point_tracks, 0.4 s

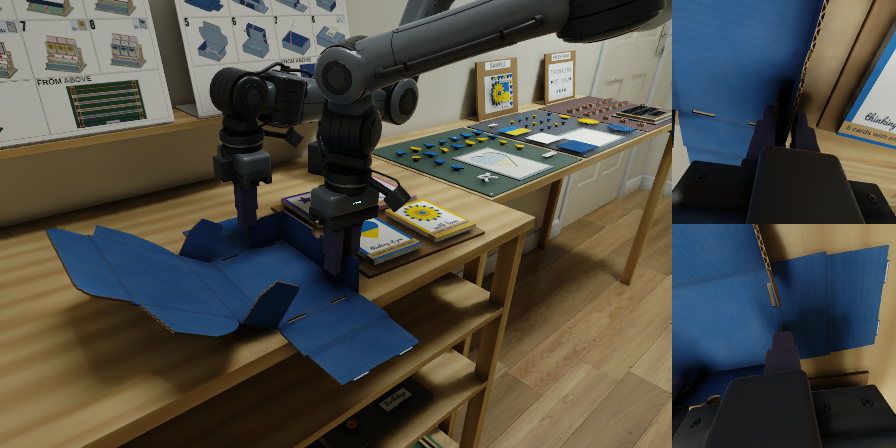R -151 -11 826, -2 90 45, -60 -37 71, 0. L 6 58 749, -7 91 41, 76 -22 61, 21. Base. Camera 423, 3 -90 -44
0: (241.9, 148.7, 0.772)
1: (249.0, 218.9, 0.819)
2: (243.4, 214.7, 0.833)
10: (345.1, 187.7, 0.699)
11: (349.1, 257.3, 0.761)
12: (329.0, 264.4, 0.737)
base: (0.000, 0.000, 0.000)

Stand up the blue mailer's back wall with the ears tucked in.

0: (242.5, 149.8, 0.773)
1: (249.6, 219.9, 0.820)
2: (243.9, 215.6, 0.834)
10: (346.1, 189.8, 0.701)
11: (363.4, 254.5, 0.781)
12: (315.1, 271.9, 0.720)
